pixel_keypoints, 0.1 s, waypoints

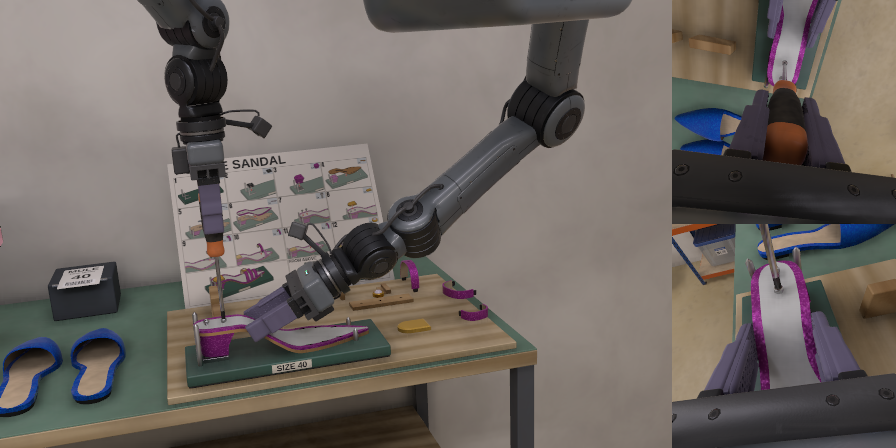R -123 152 1132, -85 53 -1, -17 -24 96, 50. L -182 -3 1086, 7 97 25, 22 23 -95, 30. Base. Camera 504, -7 -96 -25

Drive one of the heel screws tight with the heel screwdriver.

R486583500422658502419633498 L367379499378505503376495496 B500500500
